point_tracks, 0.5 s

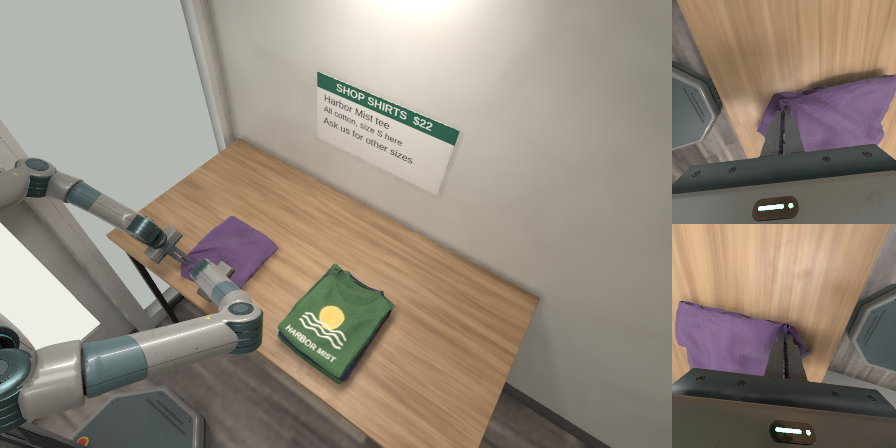R -397 242 1433, 0 36 93, -56 77 -30, 3. L -574 140 1504, 24 49 84, 57 -77 29, 5. Base. Camera 1319, 4 -63 -78
0: (216.8, 282.0, 1.321)
1: (228.2, 286.6, 1.437)
2: (224.0, 292.0, 1.430)
10: (166.0, 245.9, 1.403)
11: (186.9, 257.1, 1.508)
12: (182.6, 262.2, 1.500)
base: (0.000, 0.000, 0.000)

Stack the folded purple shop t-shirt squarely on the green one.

0: (214.0, 283.6, 1.309)
1: (228.7, 284.4, 1.430)
2: (216.8, 299.2, 1.409)
10: (162.9, 246.7, 1.393)
11: (187.0, 254.9, 1.503)
12: (174.9, 268.5, 1.481)
